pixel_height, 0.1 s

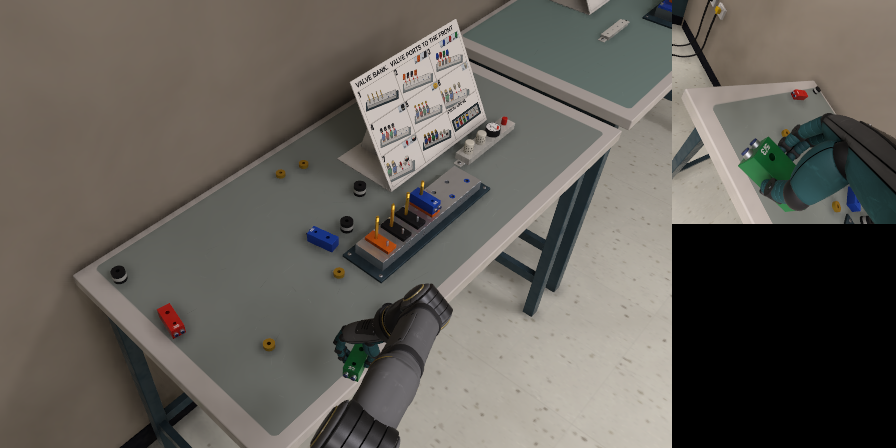R 37 1020 663, 0 100 0, -92 0 40, 24, tips 13 22 104, 20 58 105, 6 58 105. Base. Camera 1173, 0 71 70, 100 0 0

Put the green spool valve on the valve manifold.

R357358154500500500485t503533485i498483495m499484493 B522456534
